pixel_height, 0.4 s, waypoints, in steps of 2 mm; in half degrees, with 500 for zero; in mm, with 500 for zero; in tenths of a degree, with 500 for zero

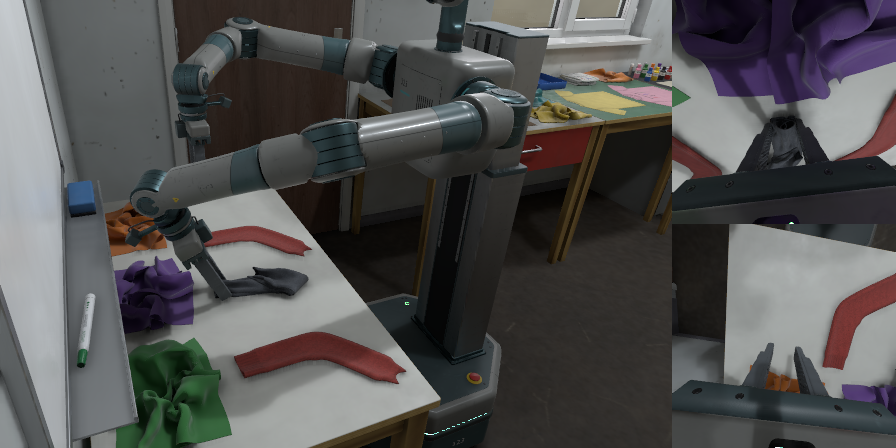R -329 585 1240, 0 100 0, 43 0 -90, 38. L -211 673 898, 39 91 16, -37 0 93, 43. Base. Camera 1469, 2 49 87, 100 -5 0

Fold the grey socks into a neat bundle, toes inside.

R198178442500500500500 L221285398500500501490 B500500500
